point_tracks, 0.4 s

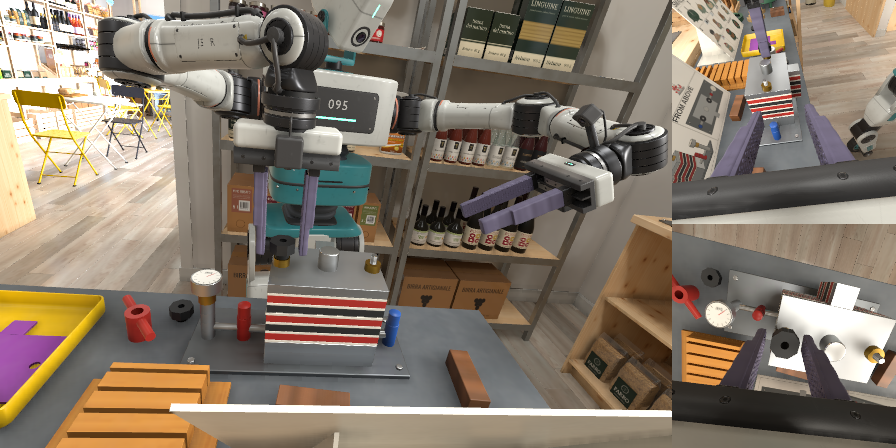R -77 29 482, -12 91 40, 98 5 18, 48. L 226 -13 535, -92 39 8, -9 -40 91, 56. Base. Camera 1265, 12 -91 -39
0: (286.4, 160.7, 0.434)
1: (256.9, 242.2, 0.475)
2: (304.9, 244.1, 0.488)
10: (550.7, 185.1, 0.525)
11: (466.8, 206.5, 0.569)
12: (489.4, 224.6, 0.500)
base: (0.000, 0.000, 0.000)

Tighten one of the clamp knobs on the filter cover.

0: (286.3, 161.3, 0.434)
1: (265.2, 252.3, 0.453)
2: (295.4, 236.3, 0.509)
10: (550.8, 185.2, 0.525)
11: (466.9, 206.6, 0.569)
12: (489.4, 224.7, 0.500)
